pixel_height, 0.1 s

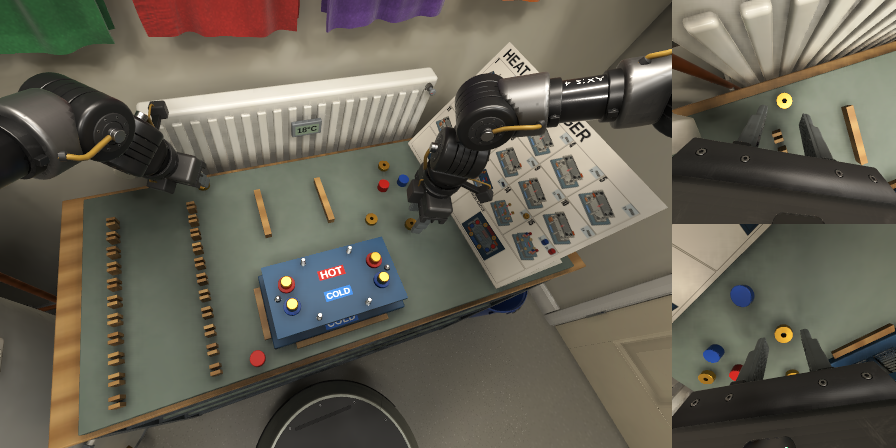R 242 578 343, 0 100 -1, -3 -1 -100, 46. L -232 553 389, 8 92 39, 98 0 -20, 46. Base. Camera 638, 10 87 48, 99 -12 0

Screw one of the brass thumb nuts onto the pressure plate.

R411221038500500500500 L190178084 B500500500
